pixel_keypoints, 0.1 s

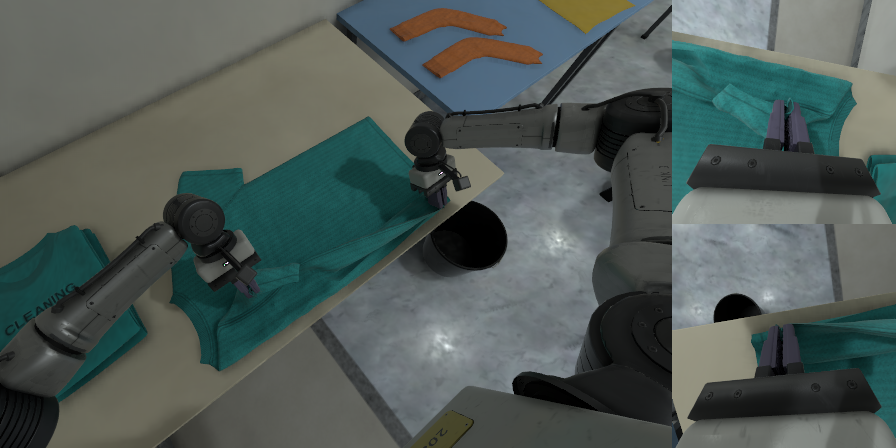R 244 -58 734, 33 74 59, -80 55 -24, 4. L -167 119 584, 34 74 58, -80 55 -24, 5. Base. Head -37 66. Camera 704, 0 -40 -92

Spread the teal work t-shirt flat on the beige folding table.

R589399514601461506596467509 L376519549404591536418578537 B500500500
